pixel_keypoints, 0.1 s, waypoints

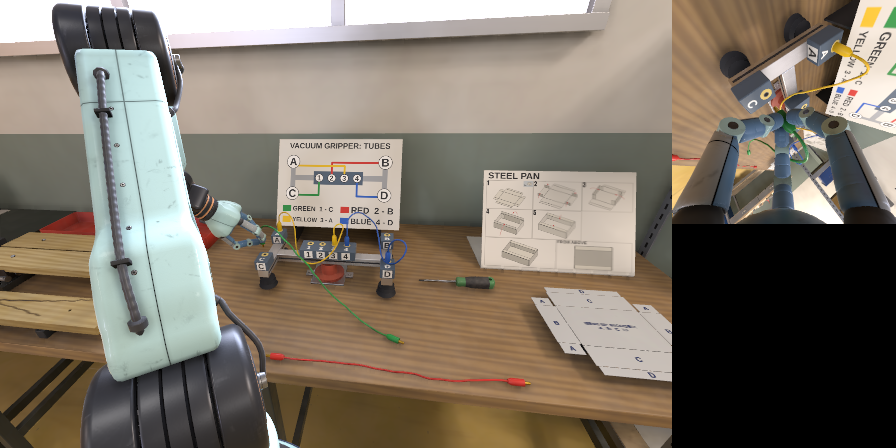R -209 38 823, 60 47 65, 61 -79 1, 8, tips 0 -10 144, 13 4 146, -12 4 146. Base. Camera 578, -3 -88 -47

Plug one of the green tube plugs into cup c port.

R385488502421524503425514502t500502500i492498497m510499496 B500500500
